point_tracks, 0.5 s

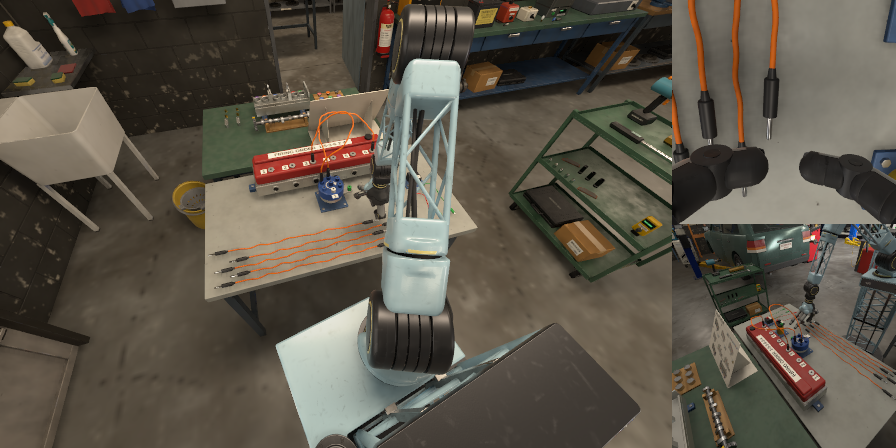R 170 -66 1145, 2 49 87, -26 -84 48, 21, tips 0 -23 158, 30 125 157, 0 21 160, -30 125 156. Base. Camera 974, 0 -59 -81
0: (377.0, 191.6, 1.041)
1: (375.2, 211.7, 1.136)
2: (372.1, 204.2, 1.155)
3: (0.000, -0.023, 0.158)
4: (0.030, 0.125, 0.157)
5: (0.000, 0.021, 0.160)
6: (-0.030, 0.125, 0.156)
base: (0.000, 0.000, 0.000)

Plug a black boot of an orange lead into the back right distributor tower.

0: (376.3, 194.8, 1.056)
1: (374.8, 214.4, 1.150)
2: (371.7, 207.0, 1.170)
4: (0.030, 0.125, 0.156)
6: (-0.030, 0.126, 0.156)
